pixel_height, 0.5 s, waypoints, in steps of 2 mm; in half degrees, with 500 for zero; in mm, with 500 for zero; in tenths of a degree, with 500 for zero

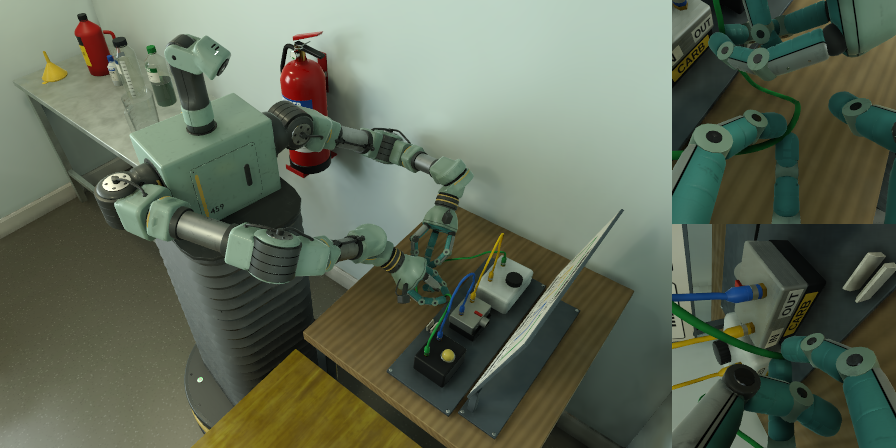R 220 1016 802, 77 61 -19, -41 70 58, 15, tips 0 28 103, 9 2 145, -9 2 145. L 194 1007 902, -33 64 -69, -82 -56 -13, 25, tips 0 45 147, 8 -2 145, -8 -2 145. Base. Camera 1890, -3 69 72, 100 4 0

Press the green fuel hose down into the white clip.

R440295438504506499485t500500500i492499497m507499497 L427262442500499500485t500500500i493501497m507501497 B500500500
